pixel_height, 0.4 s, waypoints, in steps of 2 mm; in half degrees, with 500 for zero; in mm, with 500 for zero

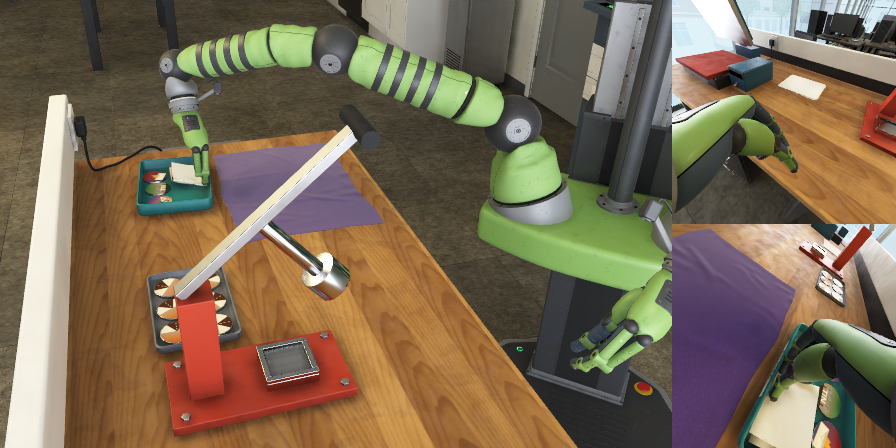R -307 735 1412, 0 99 12, 30 11 -95, 11, tips 15 20 147, 15 59 143, 6 33 81. L 326 616 685, -53 82 22, 39 0 92, 6, tips 17 -26 146, 15 -61 144, 6 -34 83. Camera 1634, 0 52 85, 100 0 0

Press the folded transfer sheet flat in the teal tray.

R202172454501500500504t498498500i499507503m500501500 L580350509500501500499t498506499i500500500m500500499
